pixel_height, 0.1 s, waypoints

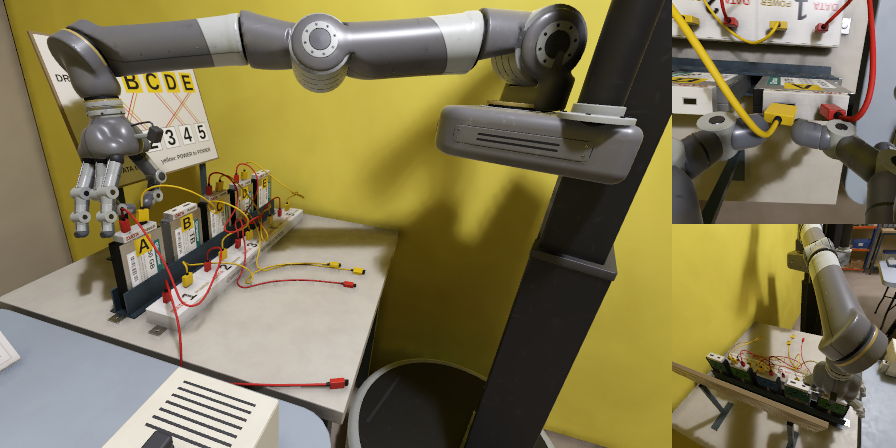R -374 259 616, 18 98 -6, -28 -1 -96, 15, tips 0 -24 160, 30 95 177, 0 15 160, -30 95 177. Base. Camera 454, 3 39 92, 100 -8 0

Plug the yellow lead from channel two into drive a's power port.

R137210193501500499485t500511494i500500500m500487494r500500500 B500500500
